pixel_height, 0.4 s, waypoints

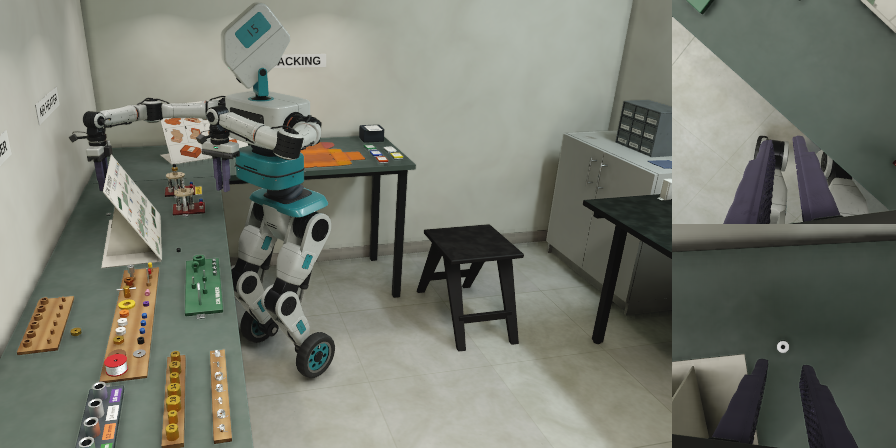R -887 778 2176, 1 100 0, -2 0 100, 34. L -396 717 2000, 0 100 0, -89 0 45, 20. Base. Camera 899, 0 39 92, 100 -1 0

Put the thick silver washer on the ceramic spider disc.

R108211012500500501500 L222186182 B500500500
